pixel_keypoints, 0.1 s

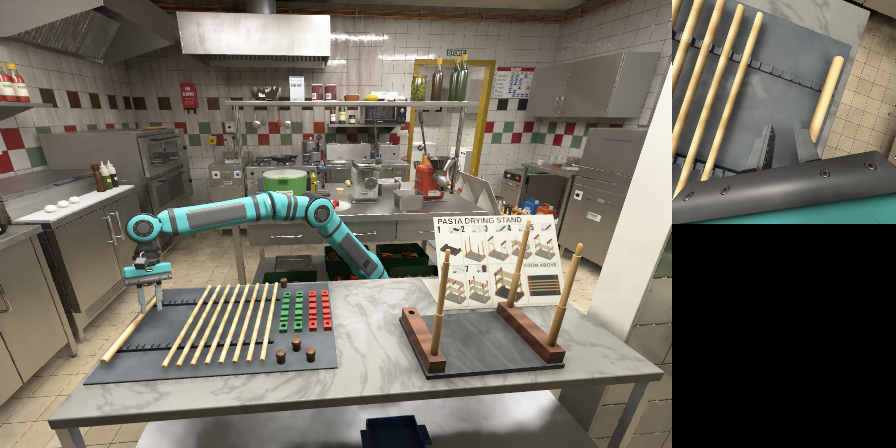R -520 235 854, 9 100 1, -80 8 -59, 27. Base. Camera 589, 0 -94 -34

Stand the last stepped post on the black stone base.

R303563491316623495297628506 B500500500
